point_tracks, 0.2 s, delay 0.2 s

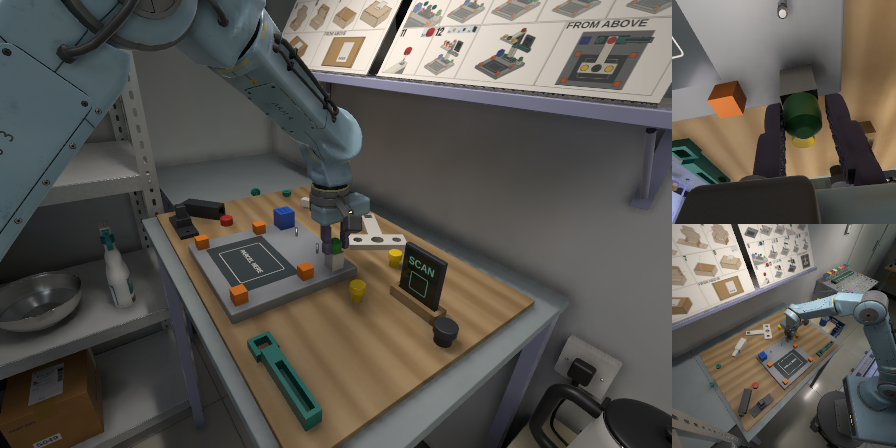R -13 41 613, -2 91 42, 81 -23 54, 29. Camera 392, 5 -89 -44
0: (328.9, 182.9, 0.562)
1: (316.8, 249.2, 0.599)
2: (339.0, 241.9, 0.626)

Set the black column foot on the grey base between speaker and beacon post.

0: (328.3, 182.1, 0.561)
1: (316.2, 248.6, 0.598)
2: (338.5, 241.3, 0.625)
